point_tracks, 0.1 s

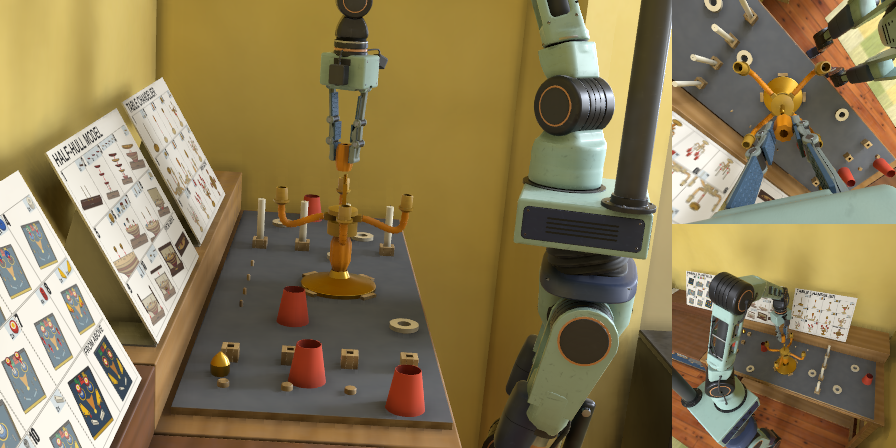R 17 -141 1814, -6 96 26, 87 18 -47, 29. Base. Camera 1418, 6 -96 -26
0: (347.5, 86.2, 1.783)
1: (332.7, 147.5, 1.825)
2: (354.9, 151.0, 1.802)
base: (0.000, 0.000, 0.000)

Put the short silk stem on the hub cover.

0: (349.9, 88.1, 1.791)
1: (336.1, 149.0, 1.832)
2: (355.2, 152.3, 1.813)
